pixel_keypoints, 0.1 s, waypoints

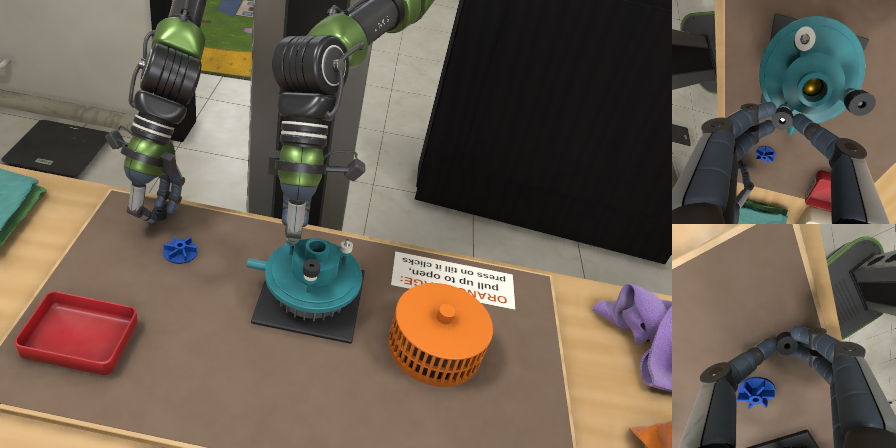R -297 -22 1064, -8 71 70, 45 -60 66, 15, tips 0 -16 144, 12 16 147, -12 17 147. L -60 3 921, -12 68 72, -3 73 -69, 17, tips 0 18 146, 12 -17 147, -12 -17 147. Base. Camera 740, 12 -75 -65

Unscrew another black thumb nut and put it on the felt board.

R313384491311485486333455499t500484501i500514499m500513499 L464412502457512508459497495t500487494i500510496m500512495 B500500500
